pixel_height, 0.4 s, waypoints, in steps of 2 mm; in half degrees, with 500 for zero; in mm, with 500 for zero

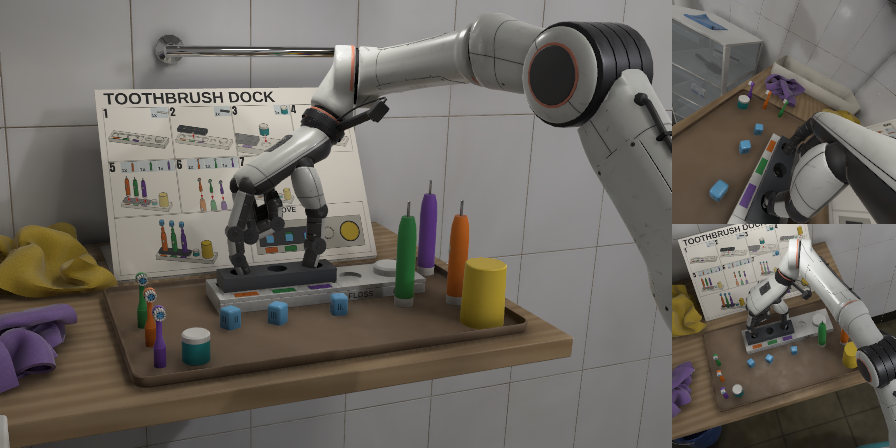R -72 338 1045, 6 98 -16, -94 0 -35, 46, tips 21 21 176, 21 113 178, 9 64 89, -14 60 79, -31 60 72. Camera 1190, 1 26 97, 100 -3 0

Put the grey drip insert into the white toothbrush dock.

R276264425500499500486t501502500i500498500m500500500r500500500l501500500
